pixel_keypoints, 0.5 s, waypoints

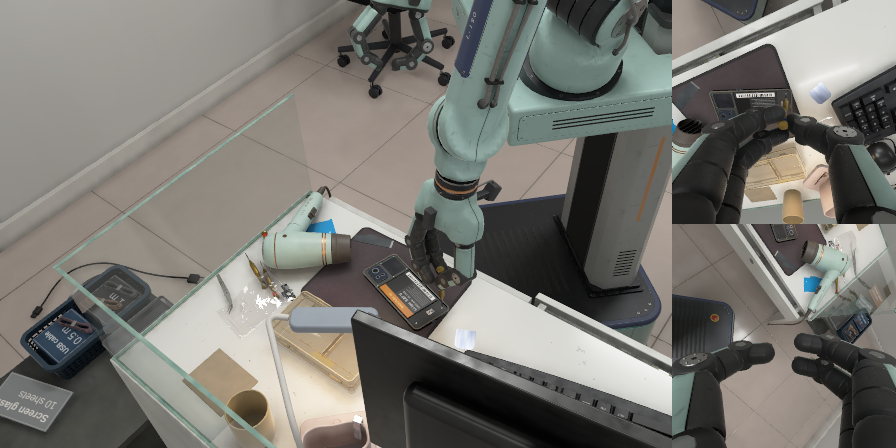R 93 -295 1210, -18 88 44, -97 -8 -23, 20, tips 0 -22 158, 15 20 160, -15 20 160. L 160 78 1005, -3 73 68, 55 58 -60, 0, tips 0 11 177, 15 -7 173, -15 -4 174. Camera 886, -11 -70 -71

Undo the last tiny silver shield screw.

R562168500559268500537264499t500500500i500500499m500500500 L608486506608578501596575494t500487494i500516492m500500501
